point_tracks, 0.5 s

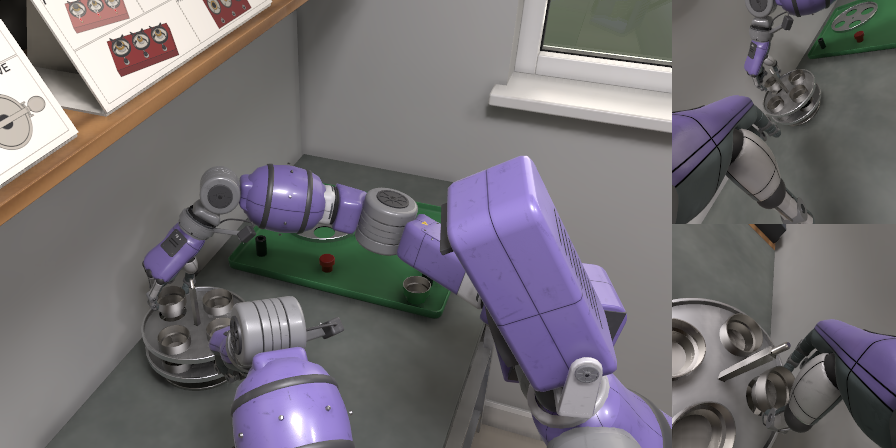R -294 128 1279, -18 69 70, -71 40 -58, 31, tips 16 15 124, 15 78 125, 6 45 63, -10 43 55. L -113 219 964, 0 82 57, 51 49 -71, 66, tips 15 8 124, 15 -102 125, 6 -44 74, -10 -40 66. Base. Camera 952, 0 -82 -57
0: (171.0, 250.3, 1.195)
1: (181.5, 288.4, 1.294)
2: (157.2, 301.8, 1.265)
3: (0.016, 0.015, 0.124)
4: (0.015, 0.078, 0.125)
5: (0.006, 0.045, 0.063)
6: (-0.010, 0.043, 0.055)
10: (244.3, 319.5, 0.896)
11: (264.8, 408.0, 0.934)
12: (237.7, 366.0, 0.995)
13: (0.015, 0.008, 0.124)
14: (0.015, -0.102, 0.125)
15: (0.006, -0.044, 0.074)
16: (-0.010, -0.040, 0.066)
base: (0.000, 0.000, 0.000)

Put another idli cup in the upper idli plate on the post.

0: (172.9, 260.9, 1.208)
1: (184.0, 297.4, 1.308)
2: (158.3, 311.8, 1.276)
3: (0.016, 0.012, 0.125)
4: (0.015, 0.081, 0.126)
10: (244.6, 319.5, 0.896)
11: (265.1, 408.0, 0.934)
12: (237.9, 366.0, 0.995)
14: (0.016, -0.102, 0.125)
